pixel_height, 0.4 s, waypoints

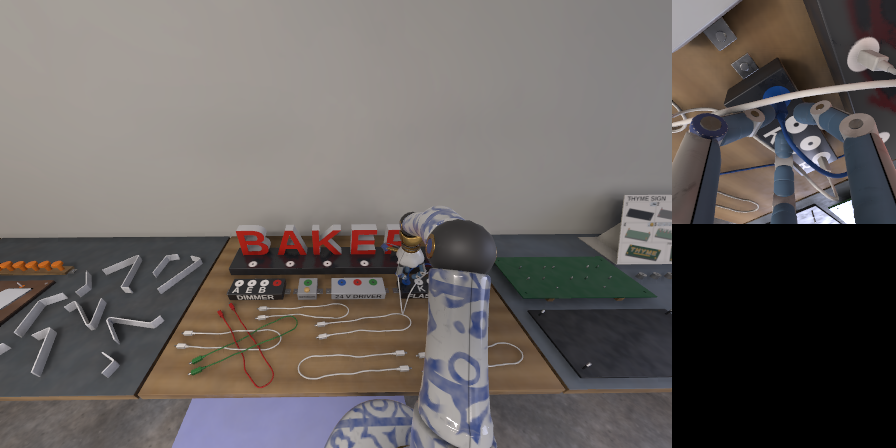R 272 636 575, 17 98 10, 85 -19 49, 21, tips 0 -18 147, 16 9 146, -16 10 146. Base. Camera 715, 0 58 82, 100 0 0

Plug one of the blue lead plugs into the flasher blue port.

R408273077501499500486t500510500i494497500m506496500 B500500500
